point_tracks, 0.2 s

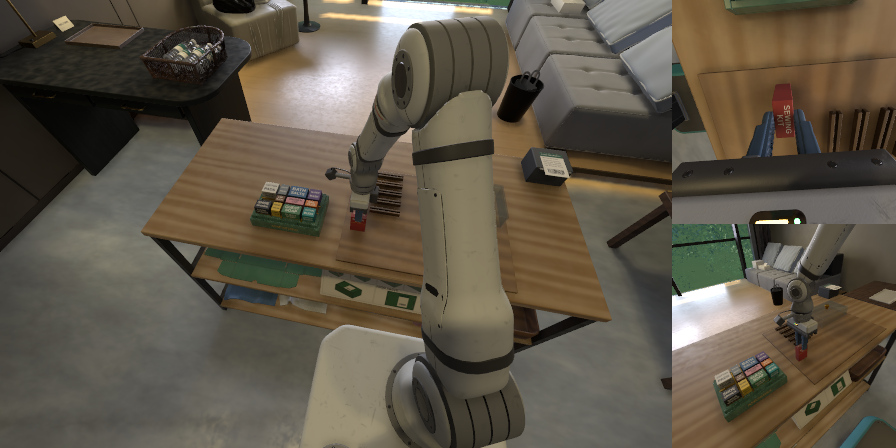R 70 -30 856, 0 58 82, 19 -80 56, 22. Base. Camera 769, 0 -57 -82
0: (361.3, 185.6, 0.758)
1: (357.3, 218.4, 0.845)
2: (359.3, 207.6, 0.868)
base: (0.000, 0.000, 0.000)

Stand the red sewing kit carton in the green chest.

0: (359.3, 177.3, 0.736)
1: (355.4, 211.4, 0.823)
2: (357.4, 201.3, 0.845)
